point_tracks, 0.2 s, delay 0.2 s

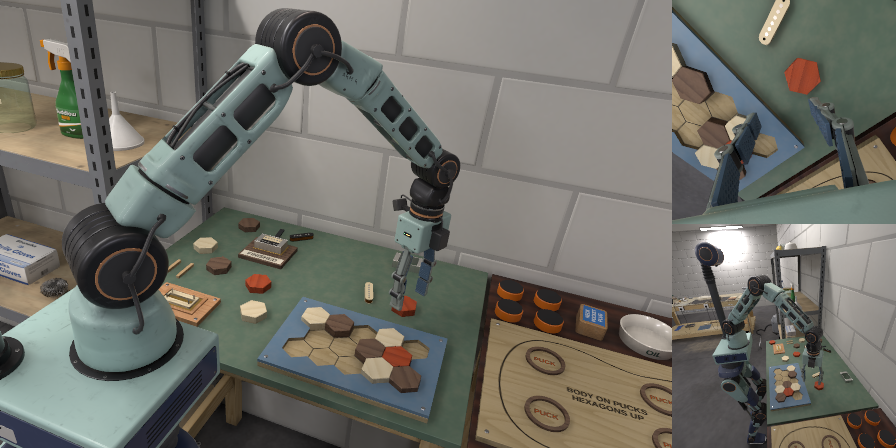R 154 142 1012, -9 88 46, 72 -26 65, 72. Base. Camera 657, 8 -88 -47
0: (419.1, 241.4, 0.957)
1: (395.0, 299.6, 0.982)
2: (422.5, 284.0, 1.042)
base: (0.000, 0.000, 0.000)

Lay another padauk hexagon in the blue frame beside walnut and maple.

0: (416.7, 238.8, 1.008)
1: (394.4, 294.3, 1.034)
2: (419.7, 278.8, 1.095)
